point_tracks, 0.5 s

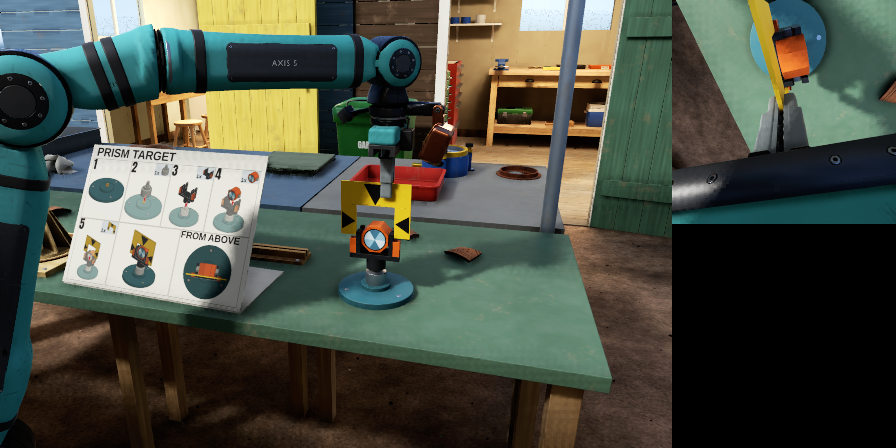R 93 -62 965, 1 94 34, 29 -33 90, 3. Base. Camera 484, -1 -94 -34
0: (387.6, 123.1, 0.924)
1: (384.8, 190.9, 0.954)
2: (387.3, 187.6, 0.975)
base: (0.000, 0.000, 0.000)

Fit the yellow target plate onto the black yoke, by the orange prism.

0: (387.2, 130.6, 0.929)
1: (384.7, 197.7, 0.960)
2: (386.8, 194.6, 0.978)
